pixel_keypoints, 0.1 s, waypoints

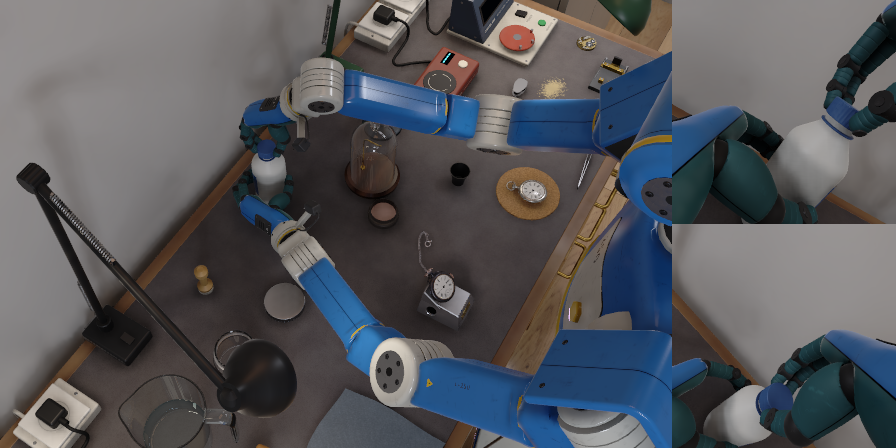R -124 -137 1452, 0 53 85, -92 -34 21, 24, tips 16 29 123, 23 68 125, 6 68 125. L -128 -86 1526, 12 -68 72, 99 10 -7, 55, tips 15 -10 124, 21 -79 126, 4 -81 125. Camera 1309, -1 -53 -85

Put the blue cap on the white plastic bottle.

R426322501434396499429377503t503528489i497483494m500486495 L420495501447433501415429500t502467493i499520496m501512497
